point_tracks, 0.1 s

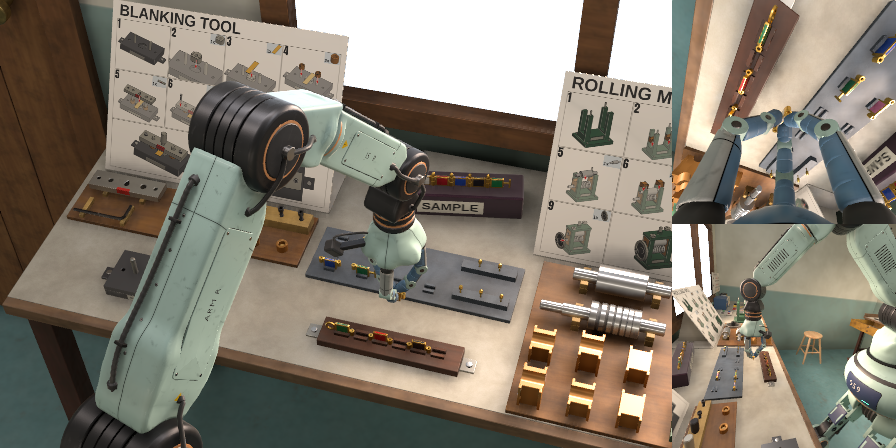R 88 98 1697, 4 70 71, 30 -69 66, 0, tips 0 -10 146, 5 4 146, -6 4 145. Camera 2171, -5 -68 -73
0: (393.0, 233.1, 1.611)
1: (391.4, 292.8, 1.690)
2: (394.9, 283.2, 1.703)
3: (0.000, -0.010, 0.146)
4: (0.005, 0.004, 0.146)
5: (-0.006, 0.004, 0.145)

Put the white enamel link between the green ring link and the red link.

0: (370.4, 249.5, 1.596)
1: (368.3, 311.8, 1.671)
2: (373.5, 298.9, 1.689)
3: (0.000, 0.006, 0.137)
4: (-0.013, -0.007, 0.133)
5: (0.012, -0.007, 0.133)
